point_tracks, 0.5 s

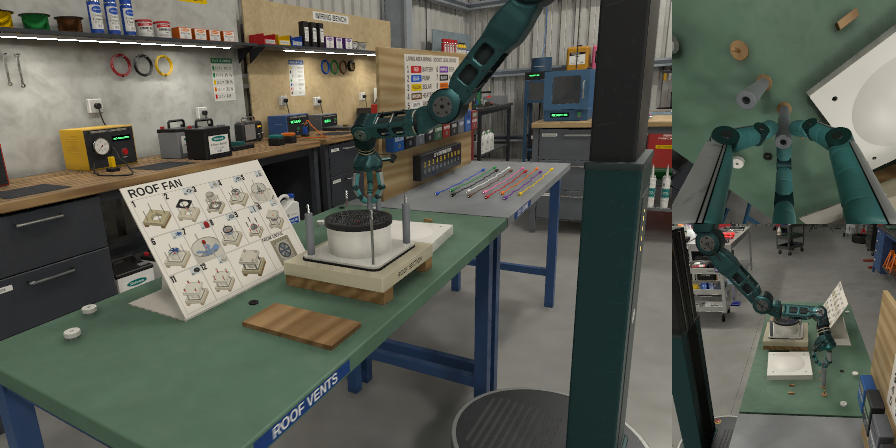R 107 -82 1607, 6 96 26, -15 26 -95, 16, tips 0 -17 152, 14 8 152, -13 8 152. Base. Camera 1233, -6 -96 -26
0: (366.8, 160.2, 1.576)
1: (368.9, 196.2, 1.624)
2: (367.9, 198.7, 1.589)
3: (0.000, -0.017, 0.152)
4: (0.014, 0.008, 0.152)
5: (-0.013, 0.008, 0.152)
base: (0.000, 0.000, 0.000)

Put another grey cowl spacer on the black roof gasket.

0: (366.8, 160.2, 1.575)
1: (368.7, 196.8, 1.616)
2: (368.1, 198.1, 1.597)
3: (0.000, 0.000, 0.143)
4: (-0.008, -0.004, 0.138)
5: (0.009, -0.005, 0.138)
